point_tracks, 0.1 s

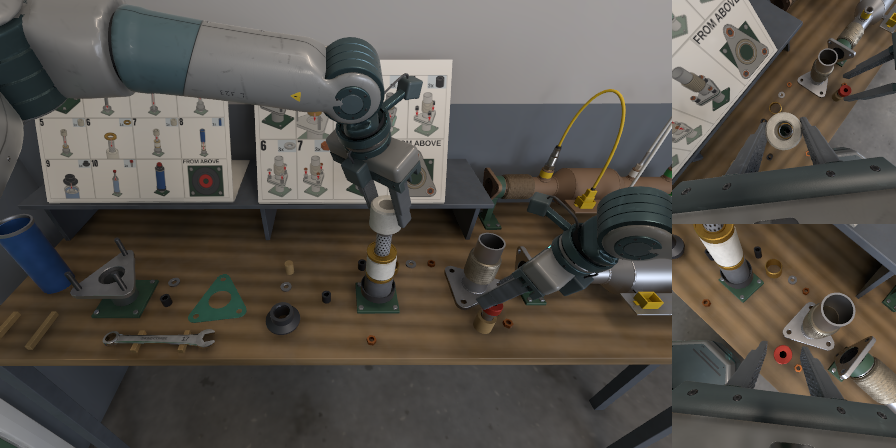R 297 127 610, -23 49 84, 82 -37 44, 58. L 91 -24 575, 29 52 81, 71 45 -55, 56. Base. Head 0 40. Camera 594, 0 -77 -64
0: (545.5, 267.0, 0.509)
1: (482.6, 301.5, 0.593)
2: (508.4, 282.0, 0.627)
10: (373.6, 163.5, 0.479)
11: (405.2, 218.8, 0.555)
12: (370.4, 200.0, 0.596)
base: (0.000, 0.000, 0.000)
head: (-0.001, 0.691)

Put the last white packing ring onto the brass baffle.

0: (545.6, 267.0, 0.509)
1: (482.7, 301.5, 0.593)
2: (508.5, 282.0, 0.627)
10: (372.5, 176.8, 0.492)
11: (401.2, 227.7, 0.571)
12: (371.7, 211.2, 0.607)
